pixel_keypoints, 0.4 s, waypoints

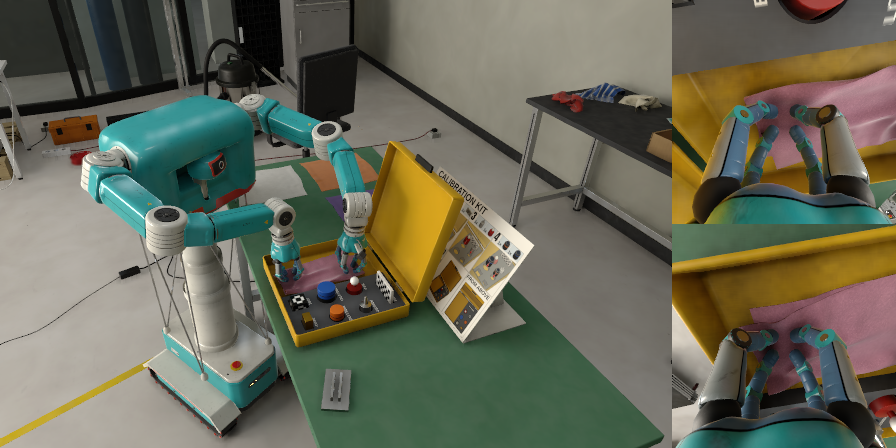R -133 146 1454, 9 82 57, 84 25 -48, 22, tips 0 -17 123, 18 0 123, 0 18 123, -17 0 123. L 41 126 1480, -8 83 55, -53 43 -73, 23, tips 0 18 123, 18 0 123, 0 -18 123, -18 0 123. Base. Camera 952, -1 -83 -56

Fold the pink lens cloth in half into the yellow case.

R447525499447572501460579498t500499501i499500500m500500500r498500501 L517512499508570496517556501t500500500i501500500m500499500r500500500 B500500500
